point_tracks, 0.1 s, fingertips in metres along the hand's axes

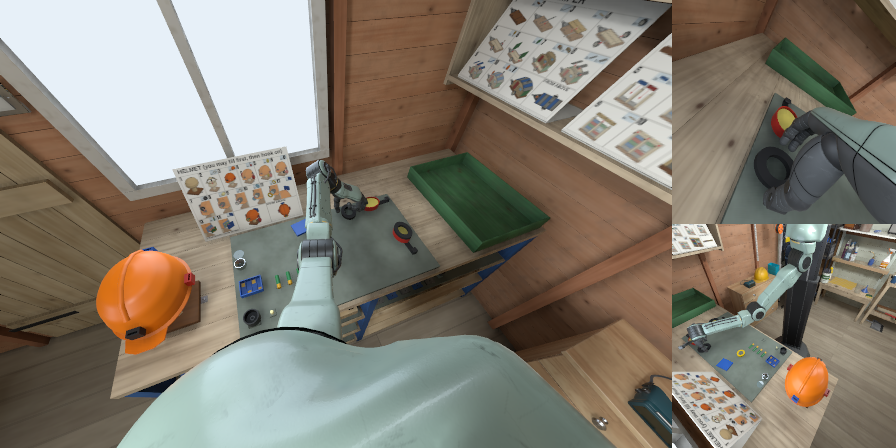R 56 -70 991, 0 62 78, 98 -14 11, 75, tips 19 9 149, 31 103 150, 8 103 150, -13 48 80. Base. Head -36 52. Camera 780, 0 -62 -78
0: (349.0, 186.9, 0.897)
1: (337.2, 208.6, 0.986)
2: (358.1, 205.8, 0.996)
3 thumb: (0.019, 0.009, 0.149)
4 index: (0.031, 0.103, 0.150)
5 middle: (0.008, 0.103, 0.150)
6 ring: (-0.013, 0.048, 0.080)
base: (0.000, 0.000, 0.000)
head: (-0.626, 0.902)

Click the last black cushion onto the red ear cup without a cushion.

0: (348.9, 188.6, 0.904)
1: (337.2, 210.0, 0.993)
2: (358.0, 207.2, 1.003)
4 index: (0.031, 0.102, 0.150)
6 ring: (-0.013, 0.049, 0.079)
head: (-0.623, 0.902)
